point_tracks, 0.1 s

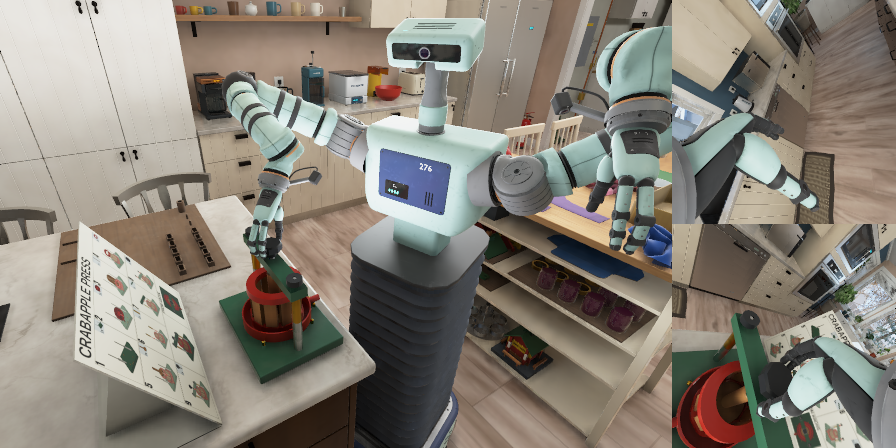R -138 42 763, -1 87 49, -37 46 -81, 58, tips 13 4 105, 18 75 105, 3 75 105. L 340 -2 457, -1 87 49, 26 -47 84, 81, tips 13 10 103, 18 -89 104, 3 -90 105. Base. Camera 644, 1 -87 -49
0: (264.2, 191.1, 0.704)
1: (278.6, 234.3, 0.795)
2: (259.2, 252.9, 0.731)
3: (0.013, 0.004, 0.105)
4: (0.018, 0.075, 0.105)
5: (0.003, 0.075, 0.105)
10: (646.0, 126.2, 0.398)
11: (591.4, 204.4, 0.499)
12: (621.3, 242.4, 0.414)
13: (0.013, 0.010, 0.103)
14: (0.018, -0.089, 0.104)
15: (0.003, -0.090, 0.105)
base: (0.000, 0.000, 0.000)

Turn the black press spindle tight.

0: (263.5, 191.7, 0.703)
1: (278.4, 234.9, 0.794)
2: (258.8, 253.6, 0.731)
3: (0.012, 0.004, 0.105)
5: (0.003, 0.074, 0.105)
10: (647.2, 127.1, 0.397)
11: (592.1, 205.2, 0.498)
12: (622.2, 243.6, 0.414)
